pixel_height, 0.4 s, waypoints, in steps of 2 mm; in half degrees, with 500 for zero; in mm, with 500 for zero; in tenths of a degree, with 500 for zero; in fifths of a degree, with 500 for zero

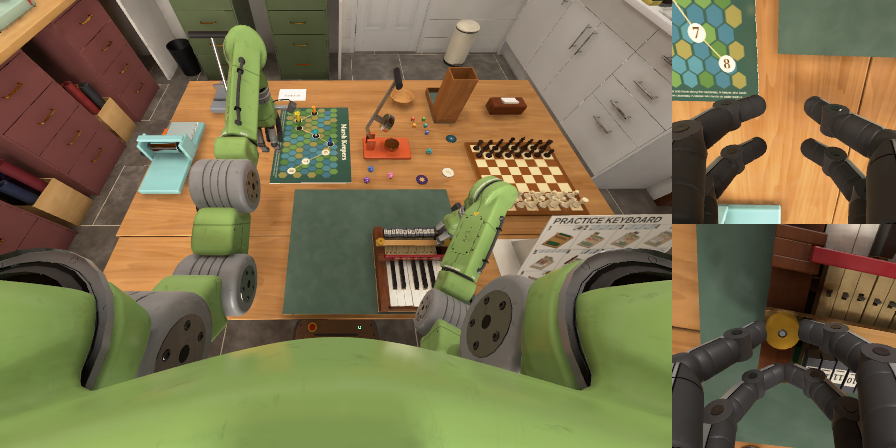R 367 694 304, 0 100 3, -98 0 -21, 18, tips 19 -17 146, 18 16 146, -18 4 145, -18 -5 145. L -197 514 544, -1 100 0, 1 0 -100, 27, tips 18 22 147, 18 -21 147, -18 -21 147, -18 22 147. Base. Head 0 63. Camera 1577, 0 89 45, 100 0 0

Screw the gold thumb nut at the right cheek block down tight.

R445235442500532500485t500523489i500468483m500470480r500530481 L272142532500500500501t500500500i500500500m500501500r500501500 B500500500 E500499
